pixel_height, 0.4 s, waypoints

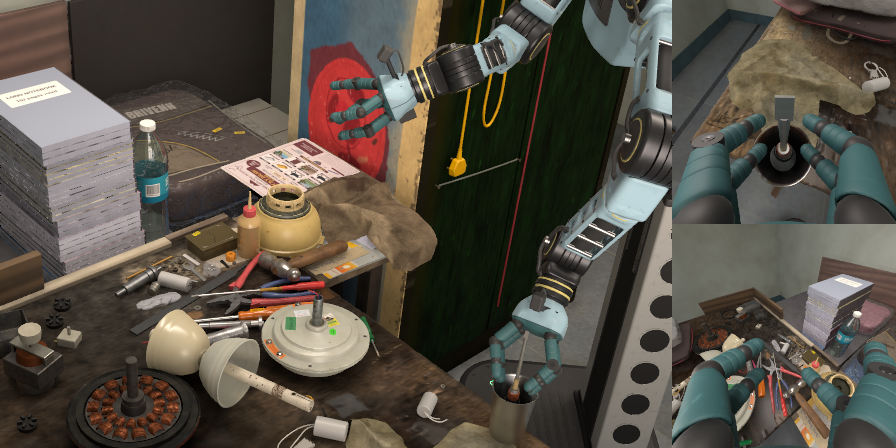R 64 808 1599, -90 44 -9, -10 0 100, 98, tips 19 -28 131, 19 86 120, -19 27 131, -19 -30 131. L 354 1051 1224, -37 69 -62, -86 0 51, 37, tips 19 27 131, 19 -27 131, -19 -27 131, -19 27 131. Camera 1172, 4 54 84, 100 -7 0

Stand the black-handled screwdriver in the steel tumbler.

R339116364500500500501t500500500i500500500m500500500r500499501 L519366138500500500532t500516500i500484500m500484500r500517500
